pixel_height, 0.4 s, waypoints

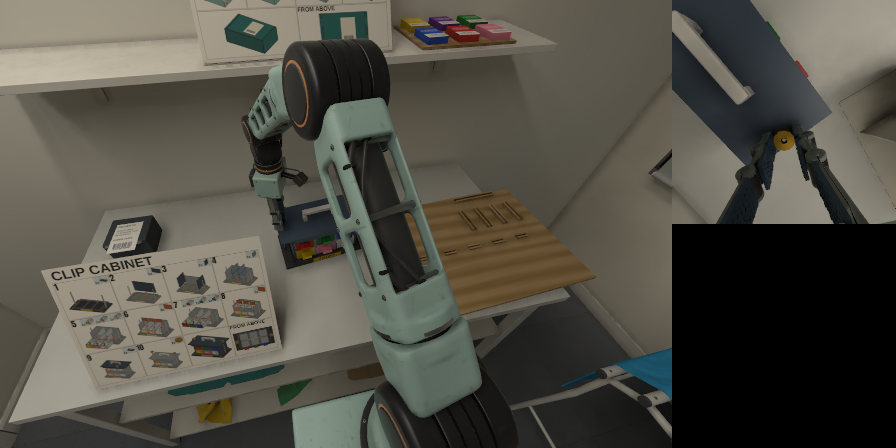R -159 592 565, -1 100 0, -7 0 -100, 25. Base. Head -12 47. Camera 741, 0 73 68, 100 0 0

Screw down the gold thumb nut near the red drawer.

R279219149500506500494 B500500500
